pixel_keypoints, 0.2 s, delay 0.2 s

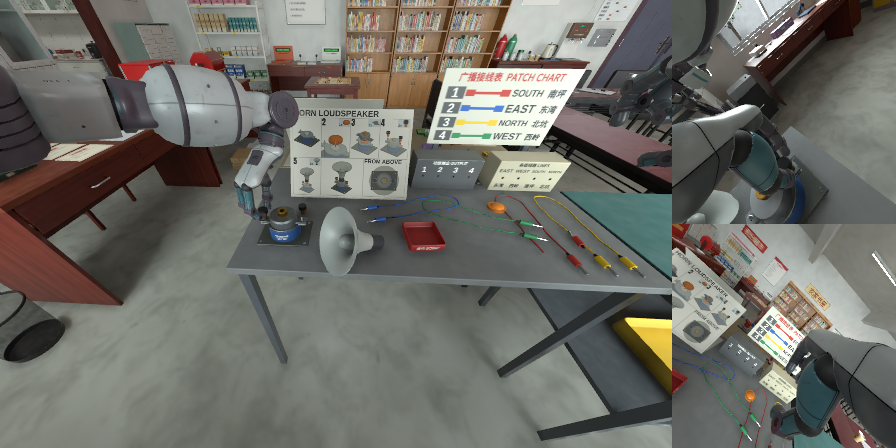R 461 -133 347, 19 43 88, 1 -90 43, 40, tips 22 17 145, 22 99 147, 9 54 93. L -207 -44 625, 2 76 65, 40 -61 69, 23, tips 22 -36 154, 30 -80 154, 5 -79 155. Base. Camera 1274, 0 -75 -66

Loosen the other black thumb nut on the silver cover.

R882244498806395496783349502t499500500i499500499m500500501 L414415497428472486421477511t501483495i500511497m501506498 B500500500
